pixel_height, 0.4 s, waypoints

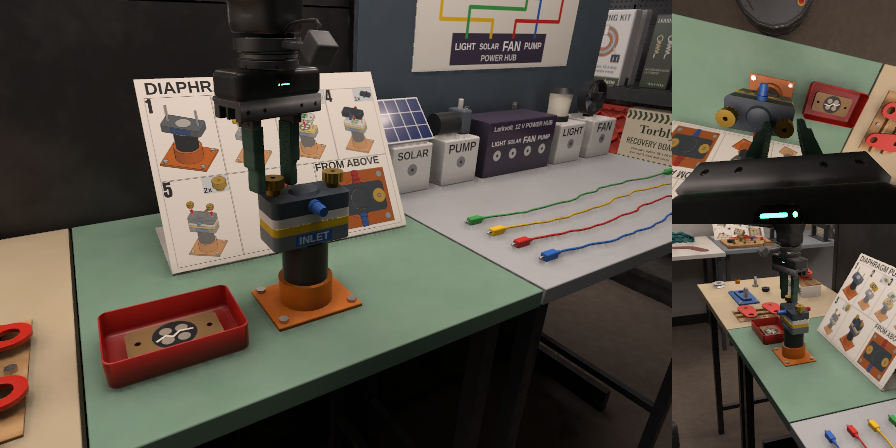R -71 160 503, 0 100 0, -69 0 -72, 36. Camera 340, 0 40 92, 100 -1 0

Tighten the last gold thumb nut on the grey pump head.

R272177180500500500464
